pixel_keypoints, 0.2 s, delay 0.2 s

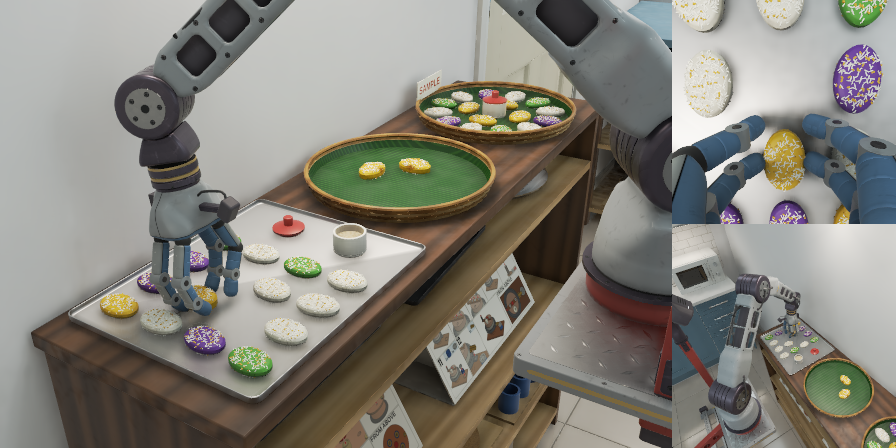R -165 88 968, 17 91 37, -56 39 -73, 31, tips 18 -23 147, 18 24 147, -18 25 147, -18 -25 147. Camera 544, -3 -89 -46

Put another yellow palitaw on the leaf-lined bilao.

R346449490381569489356593492t500500500i500499500m500497500r500503500
